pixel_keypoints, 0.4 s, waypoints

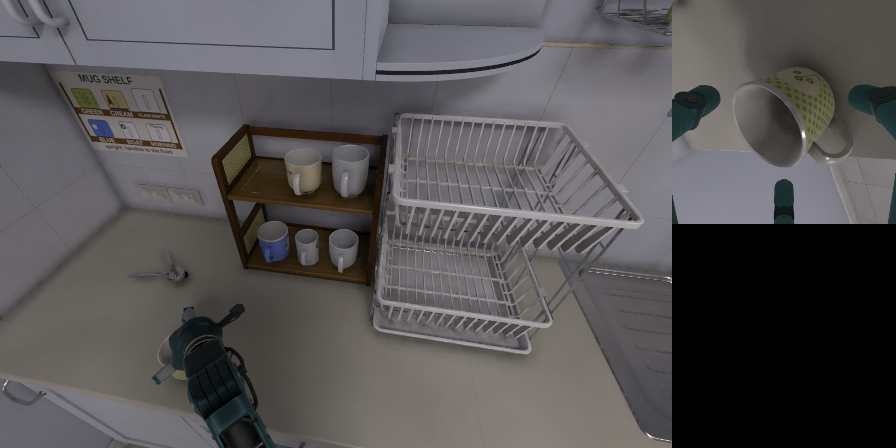R -310 267 647, -50 40 77, 27 91 -30, 109, tips 0 -63 152, 54 31 153, -55 32 153. Base. Head -1 41. Camera 725, 0 -75 -66

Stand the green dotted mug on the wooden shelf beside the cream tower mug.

R360681562347647550355732557t500500500i499500500m500500500 B500500500
